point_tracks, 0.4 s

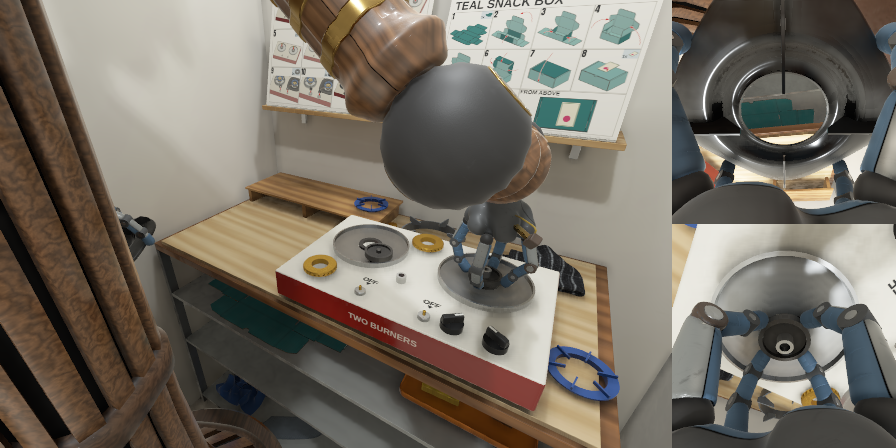R 325 105 732, 1 88 47, -76 -30 58, 62, tips 0 -40 178, 41 0 178, -1 42 178, -41 0 179. L -557 62 786, 13 81 57, -99 14 2, 195, tips 0 126 167, 127 0 167, 0 -127 167, -127 0 167. Base. Camera 1362, -1 -88 -47
0: (496.9, 222.5, 0.675)
1: (505.2, 278.9, 0.708)
2: (466.5, 264.4, 0.756)
3: (0.000, -0.040, 0.178)
4: (0.041, 0.000, 0.178)
5: (-0.001, 0.042, 0.178)
6: (-0.041, 0.000, 0.179)
10: (65.5, 206.7, 0.717)
11: (50.6, 256.3, 0.788)
12: (141.0, 243.2, 0.784)
13: (0.000, 0.126, 0.167)
14: (0.127, 0.000, 0.167)
15: (0.000, -0.127, 0.167)
16: (-0.127, 0.000, 0.167)
base: (0.000, 0.000, 0.000)

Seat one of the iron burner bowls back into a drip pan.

0: (496.6, 223.4, 0.676)
1: (501.2, 278.2, 0.713)
2: (469.6, 266.3, 0.753)
3: (0.000, -0.031, 0.174)
4: (0.024, 0.001, 0.172)
5: (-0.001, 0.026, 0.172)
6: (-0.024, 0.001, 0.173)
10: (65.1, 206.4, 0.716)
11: (50.3, 256.0, 0.787)
12: (140.8, 243.0, 0.783)
13: (-0.006, 0.084, 0.178)
14: (0.060, -0.001, 0.180)
15: (0.001, -0.062, 0.180)
16: (-0.064, -0.001, 0.179)
